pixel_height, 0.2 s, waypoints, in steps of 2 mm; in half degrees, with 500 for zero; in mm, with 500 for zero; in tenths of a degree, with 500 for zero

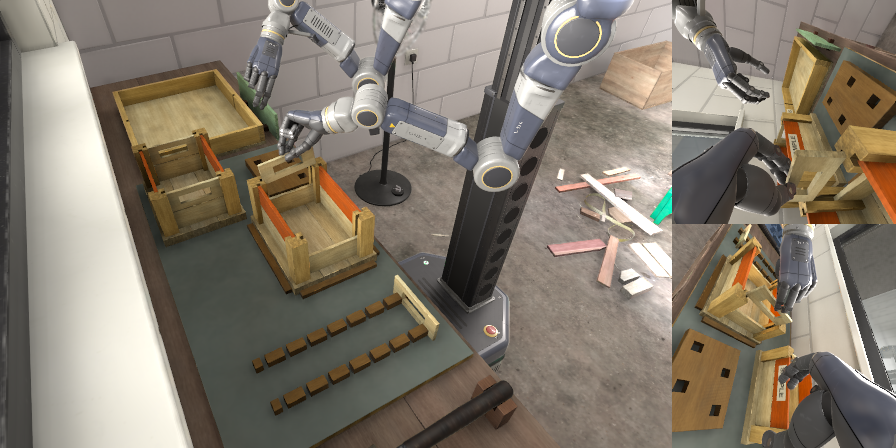R -203 523 1051, -41 91 -1, 3 0 -100, 61, tips 15 9 124, 24 84 126, 6 84 125, -10 40 66, -22 39 60. L -120 562 844, -62 74 -25, 55 19 -82, 2, tips 14 -37 124, 23 -54 126, 7 -55 125, -10 -43 56, -22 -41 51. Base. Camera 1550, -1 68 73, 100 1 0

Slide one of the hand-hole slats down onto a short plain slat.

R260095514500500500499t500500500i500500500m500499500r500499500l500500500 L285153494499499503498t503489496i499506498m500504498r500500500l501501501
